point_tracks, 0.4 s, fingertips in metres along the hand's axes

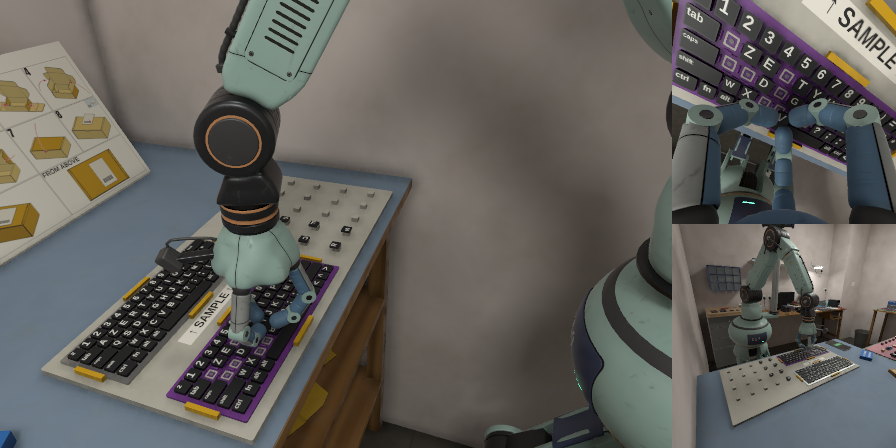R -86 124 580, 2 85 52, 30 -50 81, 13, tips 0 -15 133, 13 7 133, -12 7 133. Base. Camera 435, -2 -85 -52
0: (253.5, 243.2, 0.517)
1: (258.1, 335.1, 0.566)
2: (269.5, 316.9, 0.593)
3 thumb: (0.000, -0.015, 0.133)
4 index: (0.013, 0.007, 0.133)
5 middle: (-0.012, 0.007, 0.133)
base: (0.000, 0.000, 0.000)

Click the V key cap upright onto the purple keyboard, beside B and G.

0: (254.9, 252.1, 0.522)
1: (261.6, 339.0, 0.576)
2: (268.8, 327.8, 0.592)
3 thumb: (0.000, -0.010, 0.130)
4 index: (0.006, 0.004, 0.128)
5 middle: (-0.005, 0.003, 0.128)
